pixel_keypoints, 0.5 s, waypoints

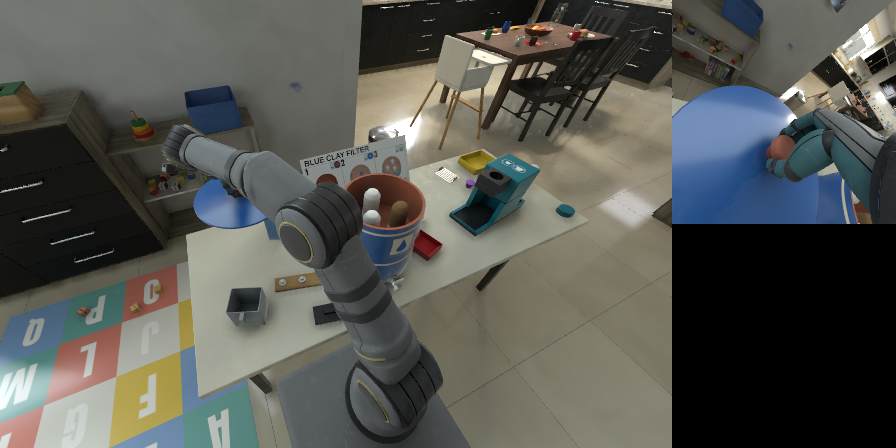R -254 -88 679, 1 67 74, 22 -72 66, 20, tips 13 22 104, 19 56 105, 3 55 105. Base. Head -25 48. Camera 780, 0 -67 -74

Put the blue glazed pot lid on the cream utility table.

R364458624378509617381499601t502517495i498488496m500495498
